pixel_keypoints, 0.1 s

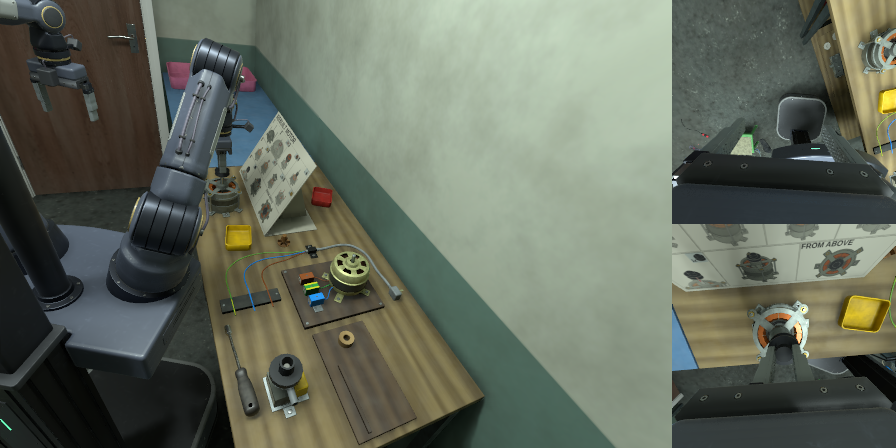R -382 -191 1145, -17 78 60, 41 61 -68, 23. L -695 -296 895, -18 77 61, 98 20 4, 110. Base. Camera 780, 18 -77 -61

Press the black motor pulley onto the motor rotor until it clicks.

R385367510385413503386418516 L221258500260338500211323500 B500500500
